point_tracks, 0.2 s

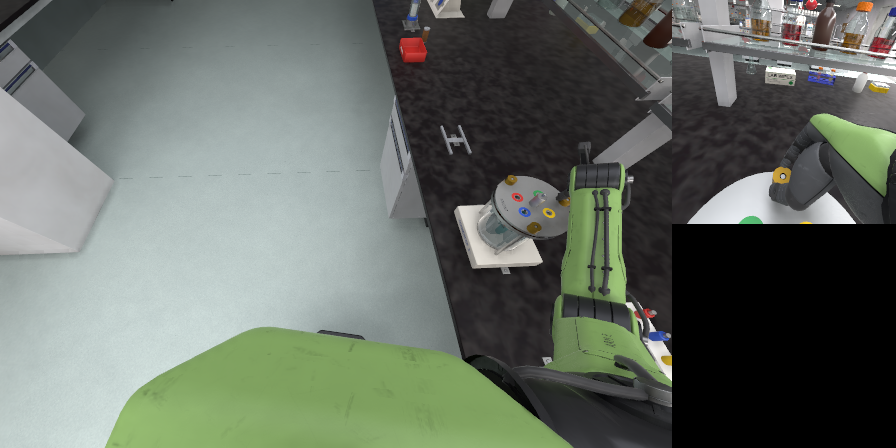R 625 -67 672, 8 7 99, 98 16 -9, 10, tips 17 29 124, 15 64 125, 7 45 63, -10 43 56. Base. Camera 1589, 0 -49 -87
0: (613.4, 188.9, 0.553)
1: (561.4, 197.4, 0.673)
2: (573.5, 199.1, 0.671)
3: (0.017, 0.029, 0.124)
4: (0.015, 0.064, 0.125)
5: (0.007, 0.045, 0.063)
6: (-0.010, 0.043, 0.056)
base: (0.000, 0.000, 0.000)

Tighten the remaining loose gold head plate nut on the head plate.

0: (613.4, 187.8, 0.552)
1: (563.2, 197.9, 0.672)
2: (571.2, 199.0, 0.670)
3: (0.017, 0.031, 0.123)
4: (0.016, 0.062, 0.124)
